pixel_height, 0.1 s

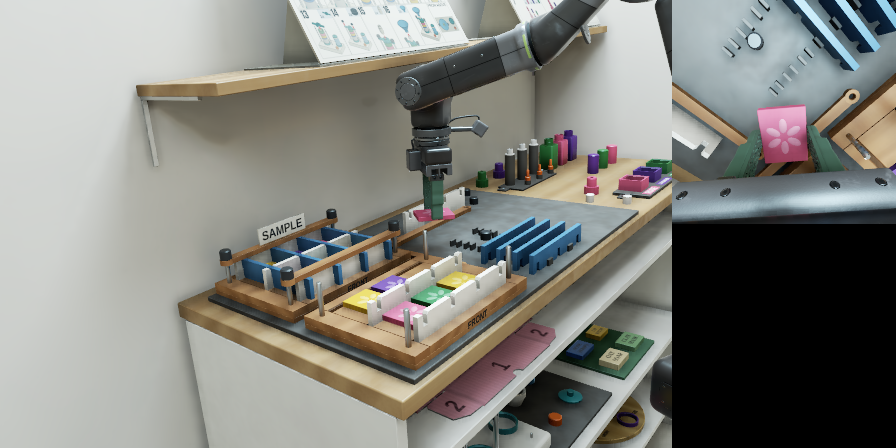R 152 324 1067, -2 100 -2, 7 -2 -100, 51. Base. Camera 414, -3 30 95, 100 9 0

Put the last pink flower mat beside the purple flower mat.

R443203110497518502497 B500500500
